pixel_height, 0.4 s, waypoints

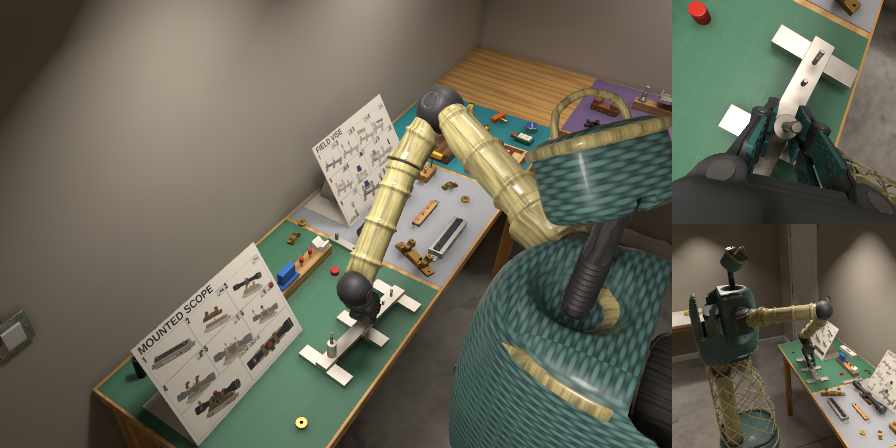R 101 1282 1075, 20 88 43, 90 1 -44, 24. Base. Camera 1347, 1 66 75, 100 -1 0

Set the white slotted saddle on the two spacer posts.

R368311065500500500521 B500500500
